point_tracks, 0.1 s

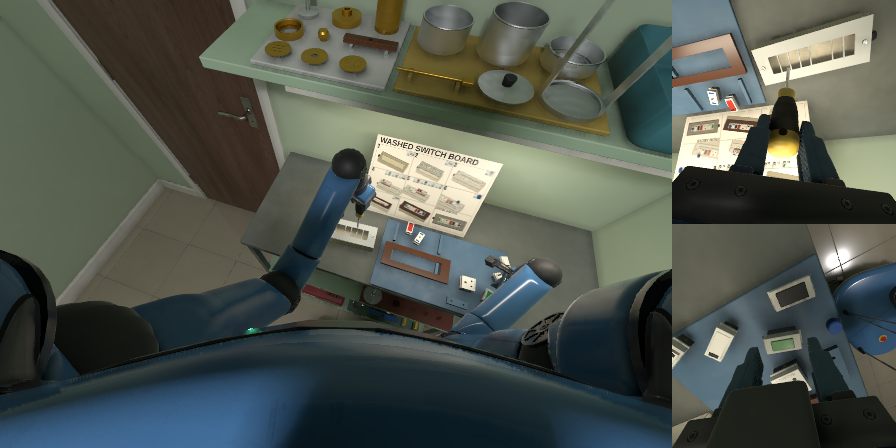R 510 226 830, 0 47 88, -59 71 -38, 52. L 74 -66 775, 20 28 94, -75 -58 33, 32. Base. Camera 1752, 0 -47 -88
0: (515.6, 282.8, 0.724)
1: (496.5, 283.8, 0.844)
2: (488.6, 302.0, 0.816)
10: (354.3, 184.5, 0.662)
11: (352.8, 196.4, 0.783)
12: (366.2, 205.9, 0.766)
base: (0.000, 0.000, 0.000)

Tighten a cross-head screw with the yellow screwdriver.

0: (515.4, 282.7, 0.725)
1: (496.3, 283.7, 0.844)
2: (488.5, 301.9, 0.817)
10: (340.8, 181.6, 0.667)
11: (342.1, 196.1, 0.784)
12: (348.0, 198.5, 0.780)
